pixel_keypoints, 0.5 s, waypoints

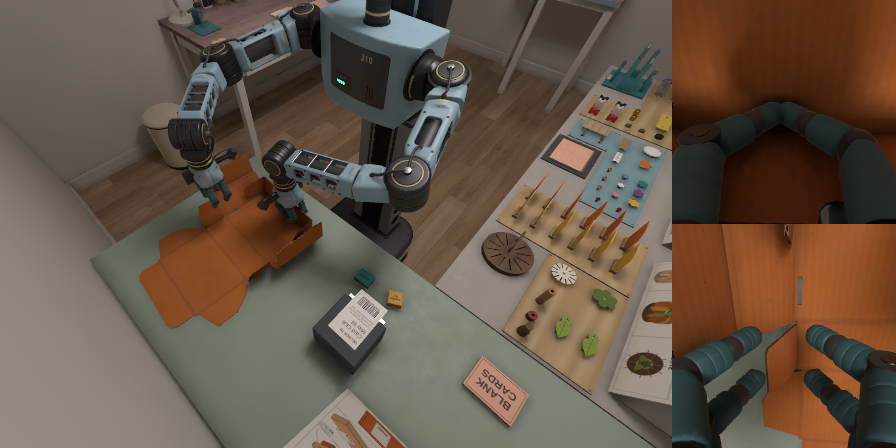R -333 -79 872, -6 53 85, 67 65 -36, 30, tips 18 -23 131, 19 23 131, -19 23 131, -19 -23 131. L -129 -26 927, 1 58 82, -69 -59 43, 0, tips 19 2 129, 19 -7 129, -19 -5 130, -19 5 130. Base. Camera 752, 0 -59 -81

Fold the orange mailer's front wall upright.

R372435517377462516384477526t500500500i500500500m500500500r500500500 L450448505453484506458490506t501478487i500533477m500532476r500468476 B500500500
